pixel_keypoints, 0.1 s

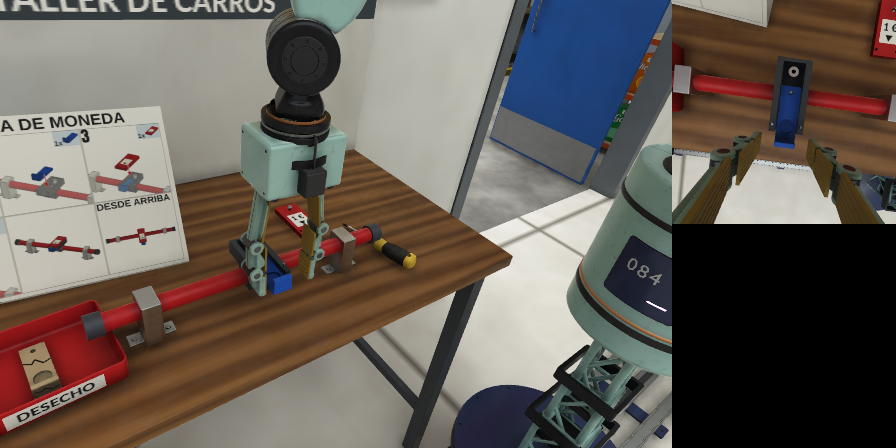R -84 73 732, -13 82 55, 81 -24 54, 75. Base. Camera 1420, 12 -83 -55

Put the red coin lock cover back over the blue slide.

R456429529425537528475515526
